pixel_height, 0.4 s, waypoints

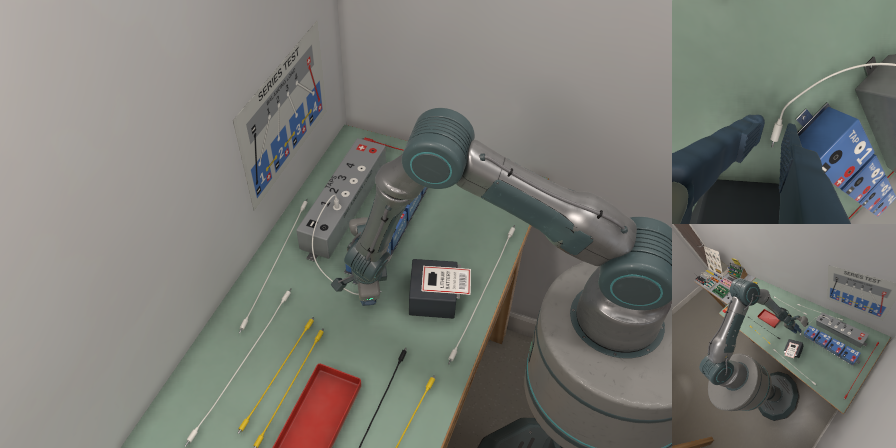R -22 1406 1033, -3 92 38, -8 -38 92, 26. Camera 1447, -5 75 66, 100 7 0

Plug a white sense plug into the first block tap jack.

R365291006500499500487
